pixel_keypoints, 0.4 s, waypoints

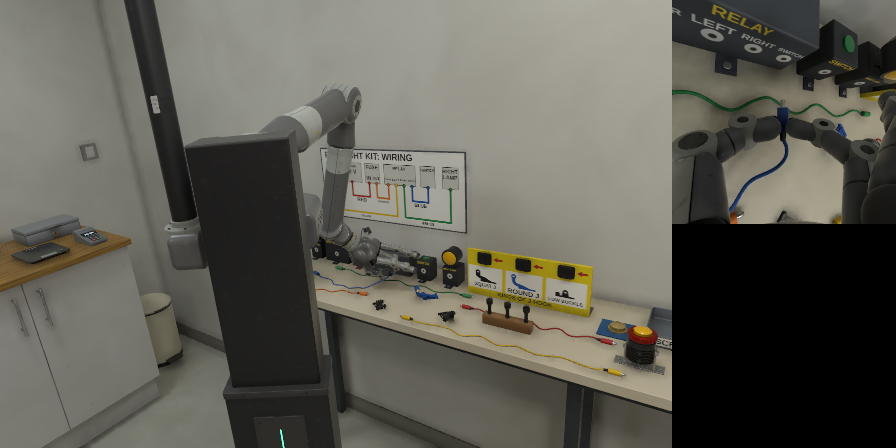R 191 165 1622, 75 57 33, 60 -39 -69, 4, tips 0 -15 158, 30 105 171, 0 12 160, -30 105 171. Base. Camera 733, -10 -94 -31

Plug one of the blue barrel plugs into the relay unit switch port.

R534542508557571506560570510t500514491i500497501m500479487r500496502 B500500500
